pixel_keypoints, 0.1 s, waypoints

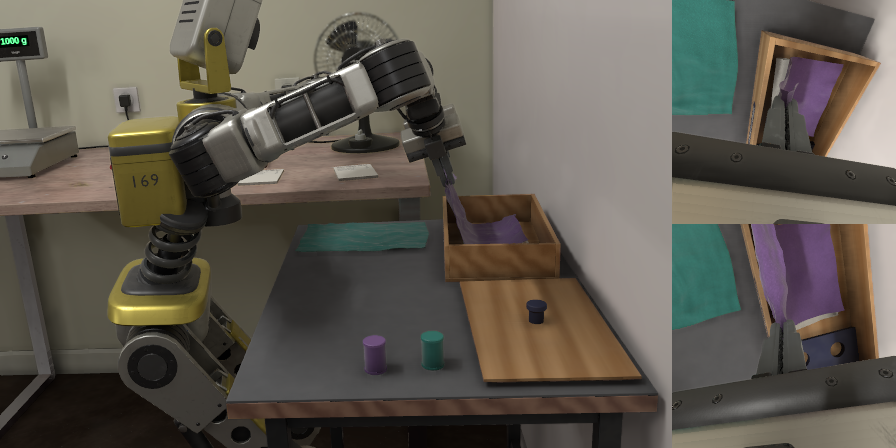R 217 -89 1370, 36 75 55, 93 -29 -22, 2. L 236 -125 1513, 35 91 24, 93 -30 -22, 2. Base. Camera 491, -7 -95 -29

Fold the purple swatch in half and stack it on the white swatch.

R591358501601436501615430500 L590336501611413501604417500 B500500500
